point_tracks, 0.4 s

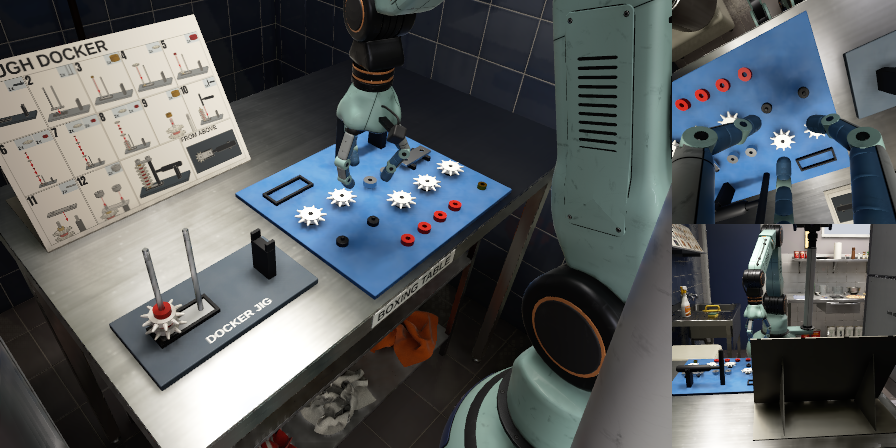R 44 -87 817, -5 77 64, -99 -13 8, 56, tips 0 -36 147, 31 18 147, -31 18 147. Base. Camera 598, 4 -76 -65
0: (369.0, 101.2, 0.740)
1: (385.7, 172.3, 0.813)
2: (339.1, 166.6, 0.820)
3: (0.000, -0.036, 0.147)
4: (0.031, 0.018, 0.147)
5: (-0.031, 0.018, 0.147)
base: (0.000, 0.000, 0.000)

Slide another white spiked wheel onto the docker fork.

0: (414.7, 110.3, 0.827)
1: (426.5, 173.3, 0.902)
2: (384.0, 168.3, 0.908)
4: (0.031, 0.017, 0.146)
5: (-0.032, 0.018, 0.146)
